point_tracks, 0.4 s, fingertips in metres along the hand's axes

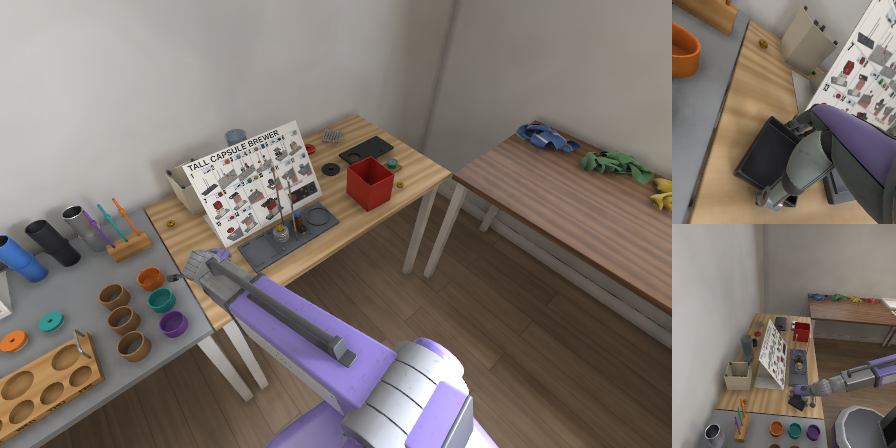R -377 157 1026, 0 66 75, -21 -74 64, 92, tips 15 -9 122, 21 99 120, 4 98 123, -12 98 119, -28 96 101. Base. Camera 894, 0 -66 -75
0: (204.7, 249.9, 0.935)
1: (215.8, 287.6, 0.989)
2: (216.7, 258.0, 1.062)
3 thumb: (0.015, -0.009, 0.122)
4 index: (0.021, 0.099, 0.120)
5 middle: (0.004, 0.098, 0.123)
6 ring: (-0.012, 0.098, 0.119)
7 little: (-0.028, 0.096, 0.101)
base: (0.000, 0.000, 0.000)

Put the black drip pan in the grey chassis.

0: (208.8, 240.3, 0.923)
1: (220.5, 276.9, 0.981)
2: (219.0, 252.2, 1.043)
3 thumb: (0.015, 0.020, 0.124)
4 index: (0.020, 0.088, 0.123)
5 middle: (0.004, 0.090, 0.123)
6 ring: (-0.012, 0.095, 0.120)
7 little: (-0.028, 0.095, 0.102)
